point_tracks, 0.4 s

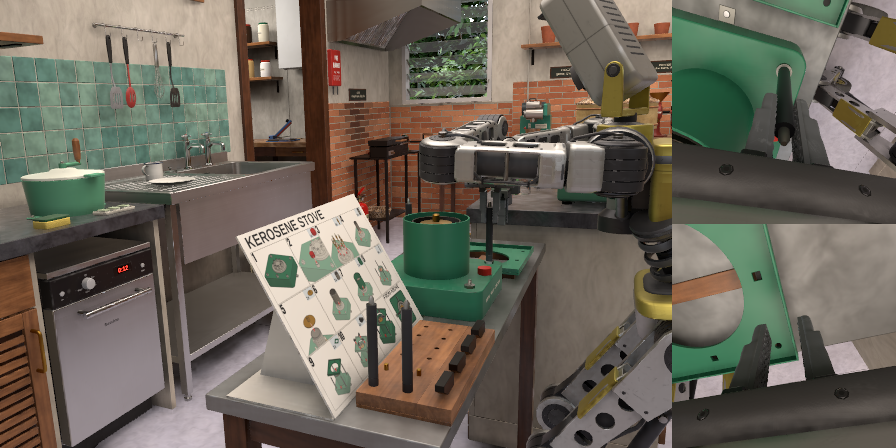R 480 -12 1666, 4 98 20, 45 -20 87, 26. L 362 -15 1363, 4 98 20, 91 5 -40, 15. Base. Camera 1207, -4 -98 -20
0: (502.3, 177.5, 1.642)
1: (500.0, 220.5, 1.646)
2: (503.2, 217.4, 1.687)
10: (489.5, 165.7, 1.340)
11: (496.3, 216.8, 1.356)
12: (481.2, 216.2, 1.370)
base: (0.000, 0.000, 0.000)

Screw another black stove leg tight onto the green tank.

10: (489.6, 164.4, 1.339)
11: (499.6, 215.7, 1.352)
12: (478.0, 214.8, 1.373)
